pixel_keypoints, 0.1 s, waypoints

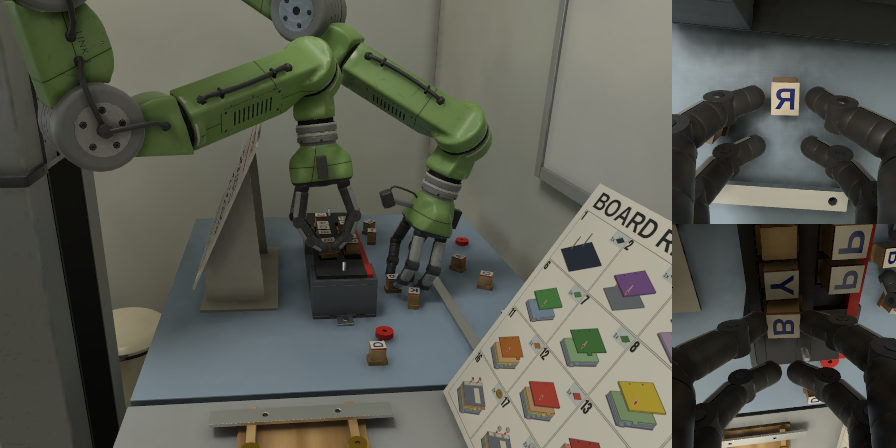R -11 27 856, 10 97 21, 99 -12 6, 16, tips 18 -16 147, 18 16 147, -18 9 144, -18 -10 145. L 114 89 929, -31 91 29, -17 -35 92, 25, tips 19 21 147, 18 -20 147, -18 -20 147, -18 20 147. Base. Camera 434, 2 -93 -36

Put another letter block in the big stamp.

R483411499484529500499527499t500505498i500491497m500498499r500502499 L593482499564572502572592497t500500500i500500500m500501500r500500500 B500500500
